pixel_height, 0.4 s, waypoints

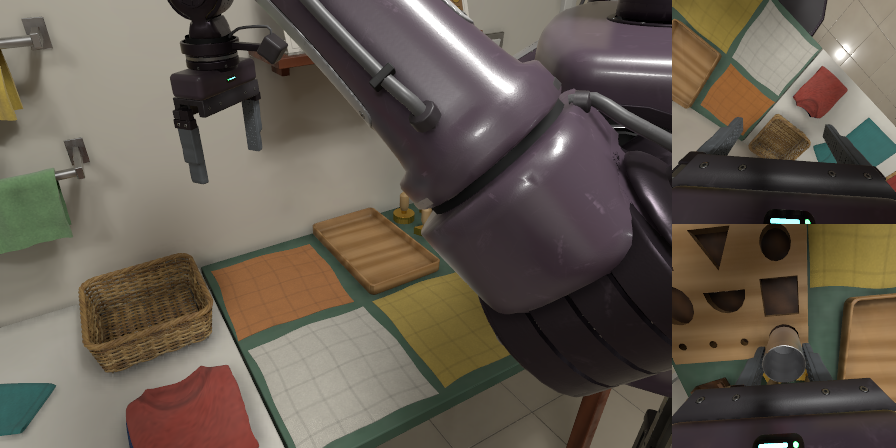R 285 561 977, 0 100 0, -88 0 -47, 49. L -156 243 602, 0 100 0, -45 0 -89, 110. Base. Camera 648, -2 51 86, 100 4 0

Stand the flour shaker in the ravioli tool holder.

R464217078500500500490 L227156406500500500500 B500500500
